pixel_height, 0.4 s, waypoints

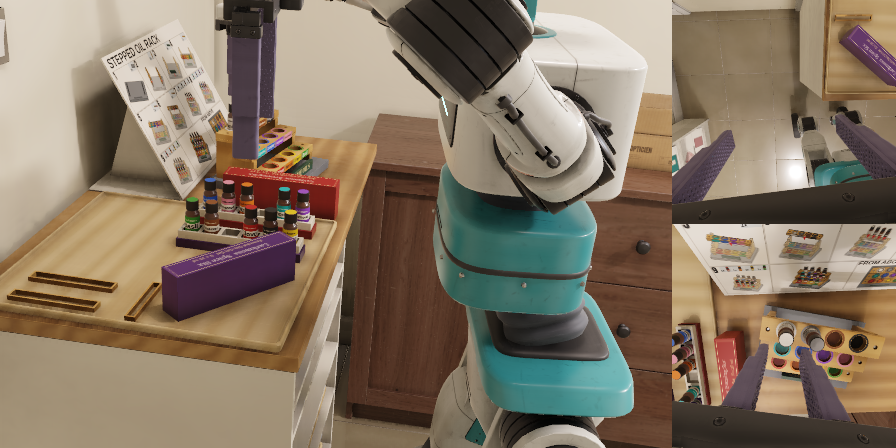R -163 429 1591, -1 100 0, 34 0 94, 40. L -69 263 829, 0 100 0, 4 0 100, 128. Base. Camera 631, 2 41 91, 100 -6 0

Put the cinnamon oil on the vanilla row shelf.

R227118181500491499500 L254124368 B500500500
